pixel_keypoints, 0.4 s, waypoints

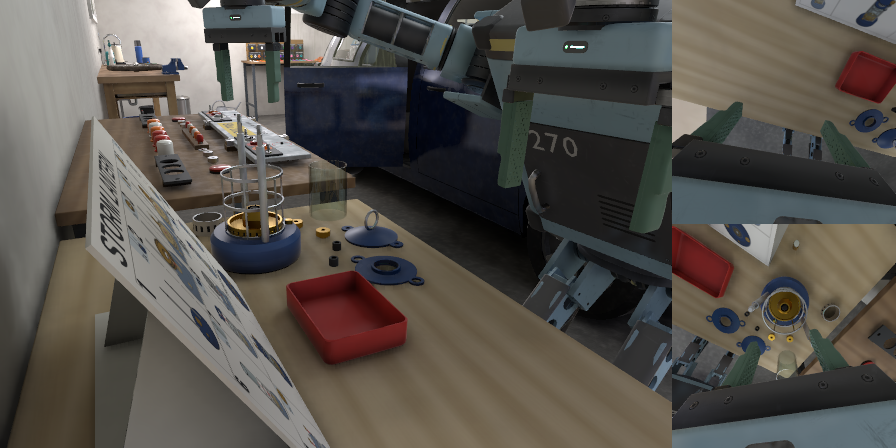R -132 -201 728, 1 93 37, -94 -12 32, 70. L 185 -26 374, 0 93 36, -48 -32 82, 110. Base. Camera 349, 0 -93 -36

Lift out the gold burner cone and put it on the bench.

R404187498434316499387312496 L761203502 B500500500
